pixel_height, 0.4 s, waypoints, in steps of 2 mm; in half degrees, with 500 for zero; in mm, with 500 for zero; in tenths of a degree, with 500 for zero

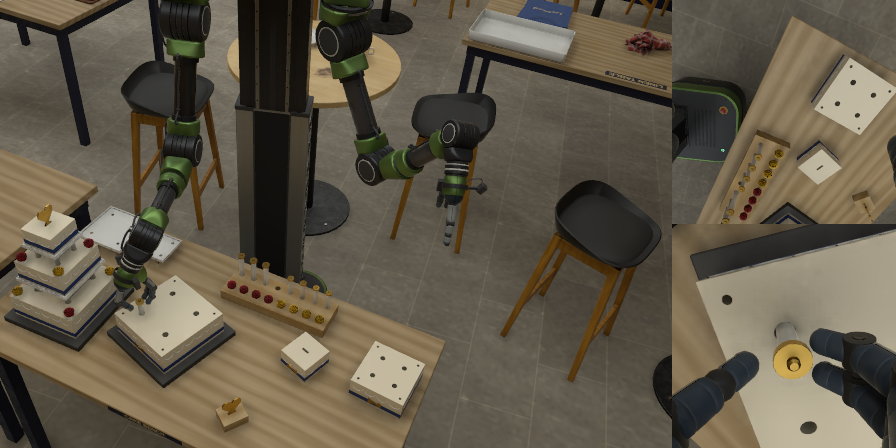R -458 1419 1231, 5 100 6, 76 -8 65, 32, tips 0 -24 145, 12 24 146, -12 25 146. L 372 1098 1286, 0 100 0, -6 0 -100, 126, tips 0 75 145, 12 -74 147, -12 -74 147. Base. Camera 2293, 5 66 75, 100 -7 0

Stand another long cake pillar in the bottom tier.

R139294450500500500501t500499501m500500501 L444220597 B500500500
